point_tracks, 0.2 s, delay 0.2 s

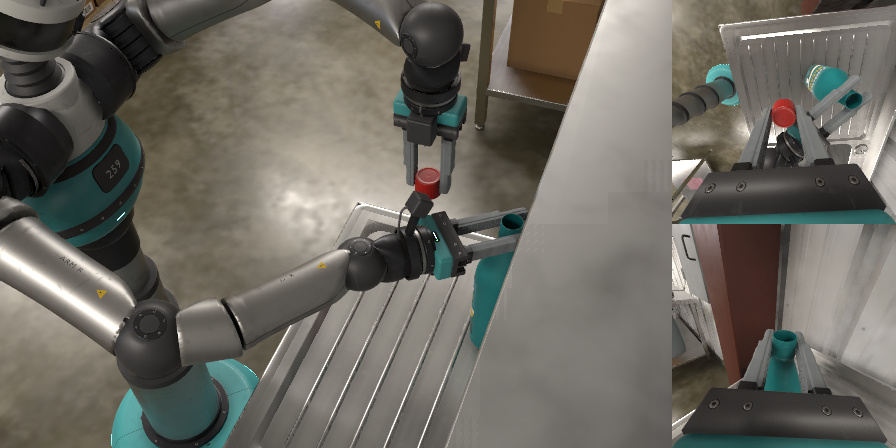R 249 3 1032, 96 -21 19, 28 71 -65, 30. L 122 -59 1028, 7 66 75, 92 25 -31, 34. Camera 1948, -8 -65 -75
0: (438.4, 244.8, 1.010)
1: (515.1, 212.2, 1.048)
2: (531.5, 238.9, 1.016)
10: (429.1, 108.7, 0.938)
11: (447.4, 183.2, 1.020)
12: (408.2, 173.5, 1.037)

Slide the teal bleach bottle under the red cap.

0: (390.2, 229.5, 1.025)
1: (467.0, 198.7, 1.061)
2: (474.2, 208.5, 1.048)
10: (428.0, 108.4, 0.938)
11: (434.0, 179.9, 1.025)
12: (419.6, 176.3, 1.031)
